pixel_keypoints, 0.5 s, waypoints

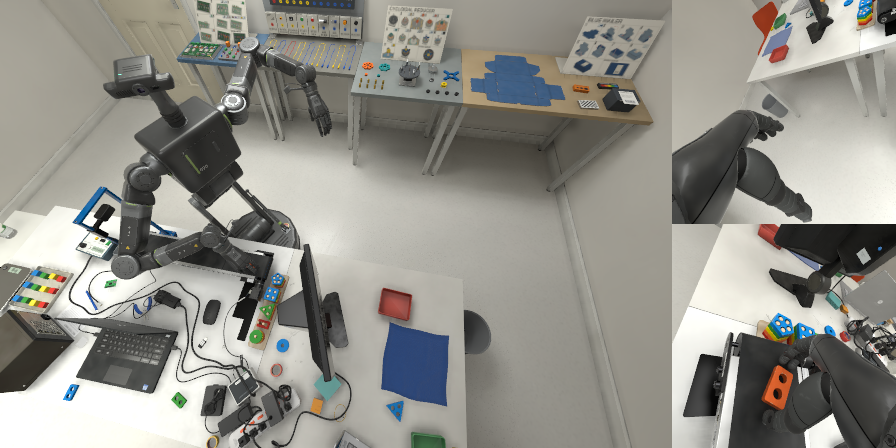R -384 180 1135, 3 47 88, 81 51 -30, 65, tips 15 7 124, 23 86 125, 6 87 125, -10 40 66, -21 39 60. L -88 -470 1231, 4 47 88, -46 -77 44, 96, tips 15 12 123, 21 -106 124, 4 -106 125, -13 -107 122, -28 -104 102. Base. Camera 1163, -3 -47 -88

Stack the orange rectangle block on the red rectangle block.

R403544500409554496418564504t500511500i500491500m500493500r500500499l500500499 L478320500476343500486364500 B500500500
